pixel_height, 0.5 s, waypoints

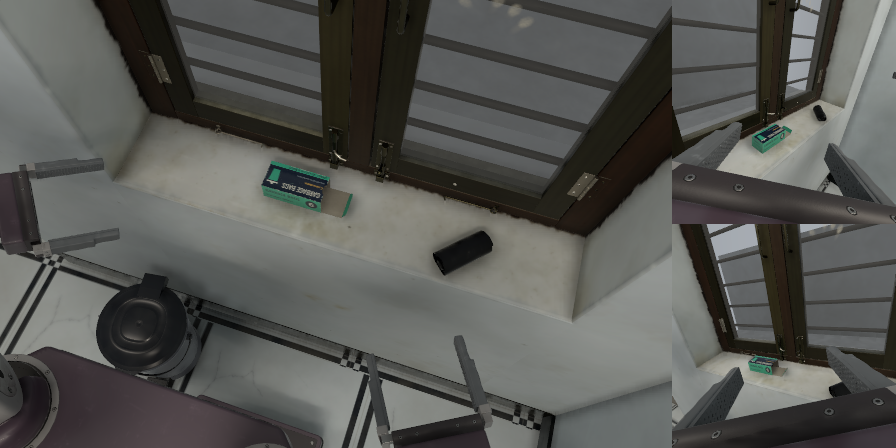R 110 785 156, -16 21 96, 98 -9 19, 110. L -362 807 403, 90 30 33, 31 12 -94, 110. Camera 1073, 0 91 41, 100 0 0

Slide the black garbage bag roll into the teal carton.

R412365191493501502500 L127220175499502503500
